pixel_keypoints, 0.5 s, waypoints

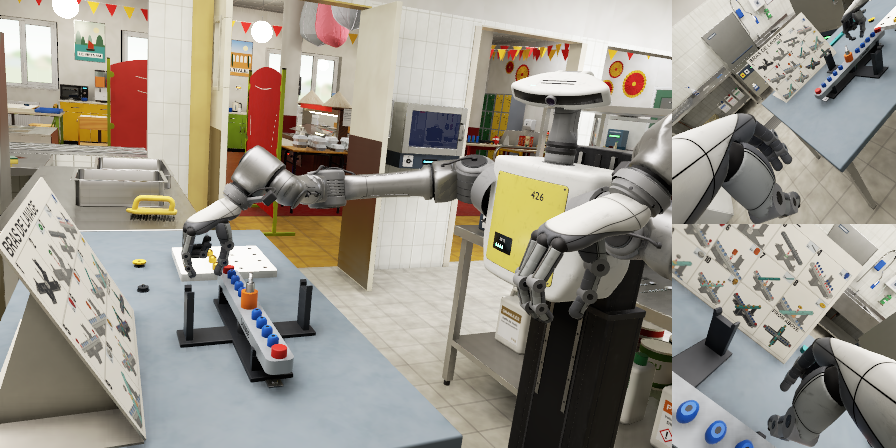R -263 92 1083, -8 97 23, -90 2 -43, 20, tips 14 25 134, 17 76 135, 7 47 80, -11 43 71. L 266 100 653, -8 97 23, 99 5 14, 36, tips 14 -24 134, 25 -77 135, 7 -77 135, -11 -77 131. Base. Camera 440, 9 -97 -23

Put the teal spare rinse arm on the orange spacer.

R357495538367577538344578538t500500500i501499500m499500500r500500500 L735477501739622502693620500t500500500i501500500m500500500r500500500 B500500500
